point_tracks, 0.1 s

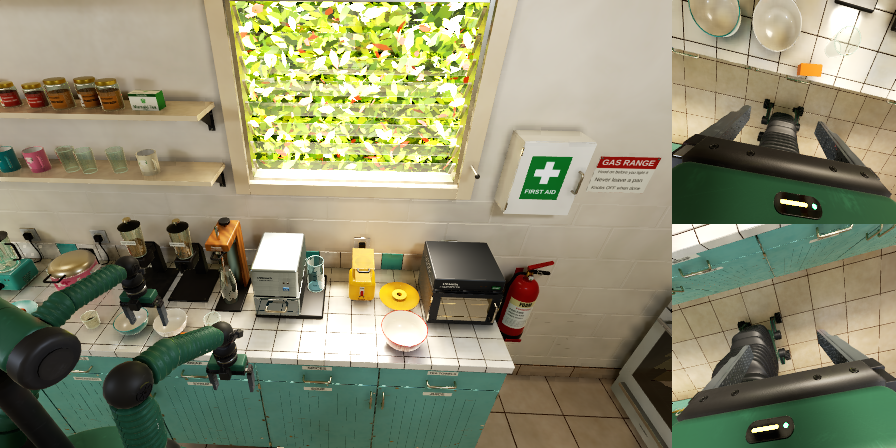R -339 538 1211, -1 83 56, 100 4 -4, 110. L -685 355 1337, -1 83 56, 100 4 -4, 110. Base. Camera 2228, 0 -83 -55
0: (227.4, 362.7, 1.144)
1: (213.8, 383.9, 1.214)
2: (252.4, 386.0, 1.208)
10: (138.6, 296.5, 1.270)
11: (165.5, 320.8, 1.334)
12: (130.8, 319.1, 1.339)
base: (0.000, 0.000, 0.000)

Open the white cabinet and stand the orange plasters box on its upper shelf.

0: (226.9, 361.1, 1.150)
1: (213.4, 382.6, 1.219)
2: (251.9, 384.6, 1.213)
10: (138.6, 295.7, 1.277)
11: (165.5, 320.0, 1.340)
12: (131.0, 318.5, 1.346)
base: (0.001, 0.001, 0.001)
